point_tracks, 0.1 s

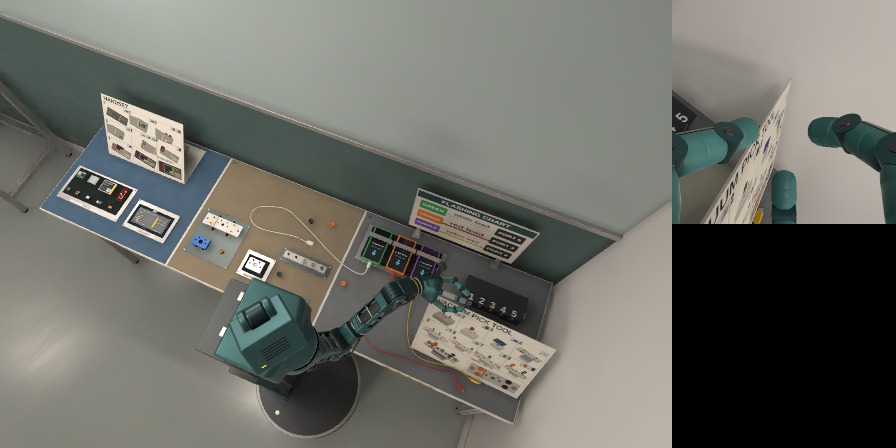R 418 250 1514, 93 36 2, -30 79 -53, 40, tips 0 -28 152, 24 14 152, -25 14 152. Base. Camera 1848, -3 -40 -91
0: (429.3, 286.6, 1.511)
1: (464.8, 291.9, 1.530)
2: (462.0, 308.0, 1.498)
3: (0.000, -0.028, 0.152)
4: (0.024, 0.014, 0.152)
5: (-0.025, 0.014, 0.152)
base: (0.000, 0.000, 0.000)

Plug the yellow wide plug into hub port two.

0: (450.5, 285.9, 1.514)
1: (482.3, 297.6, 1.542)
2: (479.0, 312.3, 1.506)
